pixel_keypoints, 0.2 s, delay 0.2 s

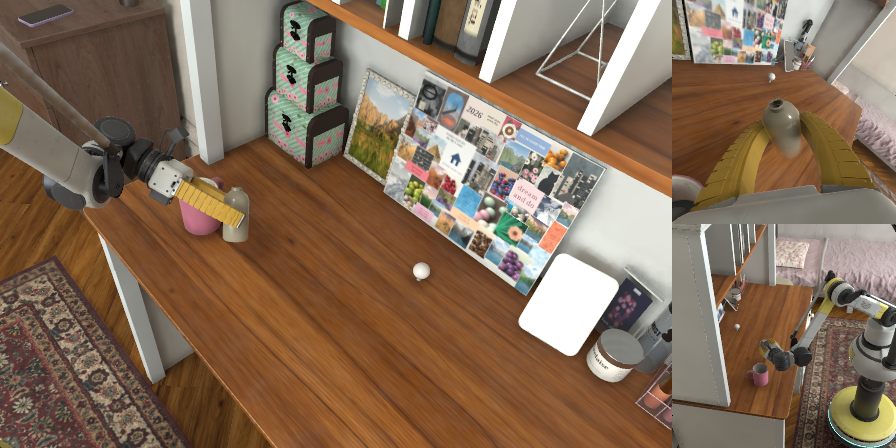R -171 -12 957, 86 49 13, 5 18 -98, 42. Camera 807, 8 -71 -70

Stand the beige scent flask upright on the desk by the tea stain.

R358469496419511496414531512
